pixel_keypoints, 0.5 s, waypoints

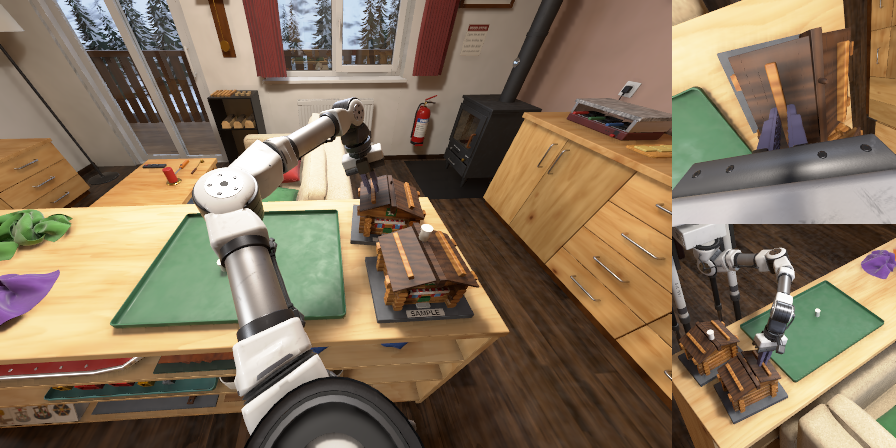R 112 -110 683, 37 72 59, 92 -21 -32, 11. Base. Camera 529, 0 -74 -67

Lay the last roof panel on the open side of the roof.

R523398513528453515543447508 B500500500
